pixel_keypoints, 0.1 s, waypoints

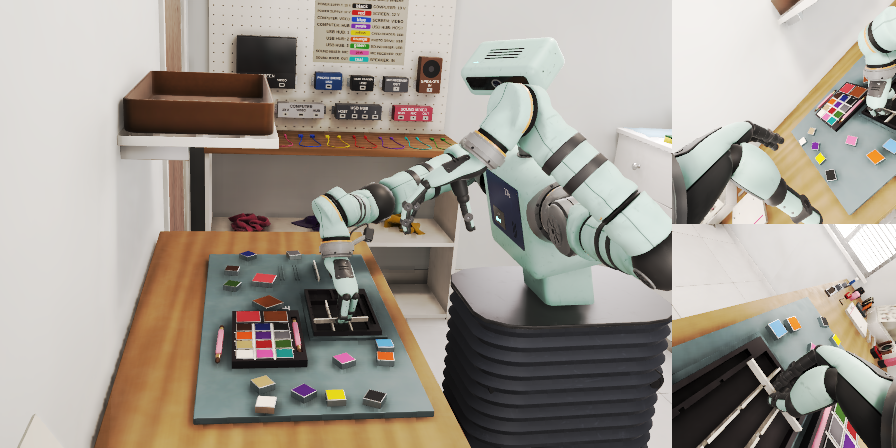R 12 176 1355, -13 87 47, 26 49 -84, 1, tips 13 32 104, 18 45 106, 4 44 106. L 154 2 1072, -5 95 31, 99 0 15, 81, tips 13 10 103, 18 -89 104, 3 -90 105. Base. Camera 626, 5 -95 -31

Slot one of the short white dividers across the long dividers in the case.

R515557503504635498506643501t500502499i500499499m500499499 L608383500633500500568500500
